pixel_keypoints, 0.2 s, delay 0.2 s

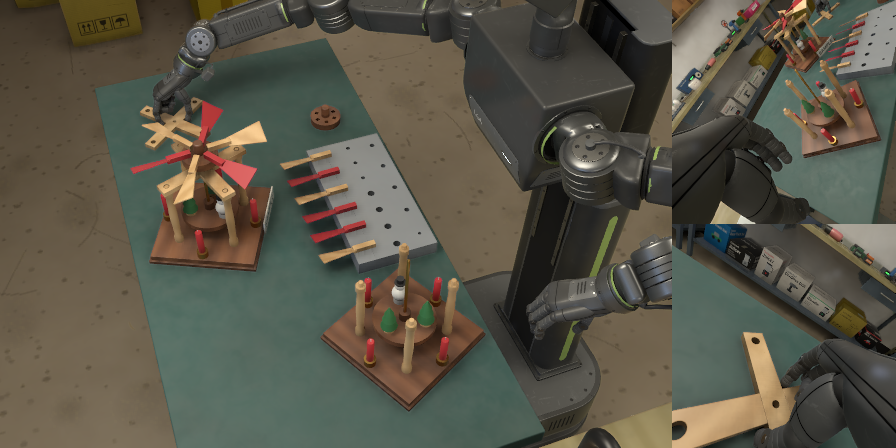R -364 -236 1824, 6 77 64, -96 21 -16, 30, tips 13 9 105, 13 68 105, 5 36 63, -8 34 56, -18 32 50. L 320 142 1156, 1 66 75, 96 20 -19, 36, tips 12 -15 104, 18 -63 105, 3 -64 105, -10 -64 102, -23 -66 92. Base. Camera 1233, -1 -66 -75

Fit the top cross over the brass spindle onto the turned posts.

R328274501345343500332347502t500509500i500491500m500500499r500500498l500500499 L739570500743654500700640501t500500500i500500500m500500500r500499500 B500500500
